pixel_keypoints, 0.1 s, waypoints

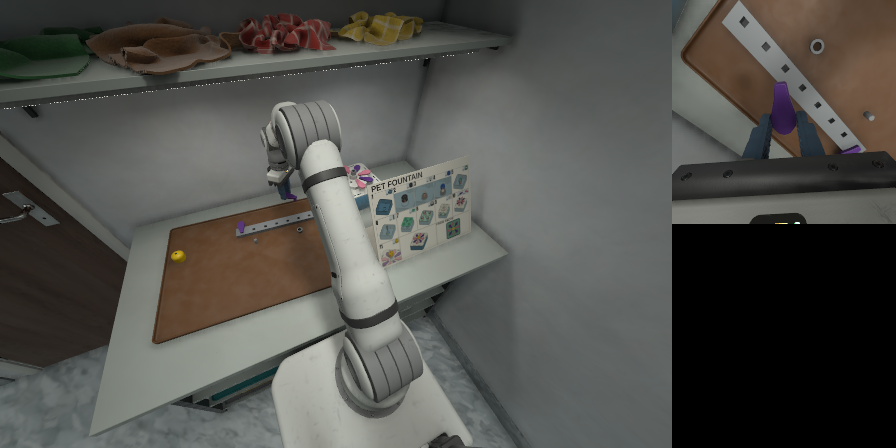R -192 -116 879, 0 68 74, -31 70 -64, 27. Base. Camera 706, 0 -67 -74

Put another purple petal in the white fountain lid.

R485392512485433500487436522 B500500500
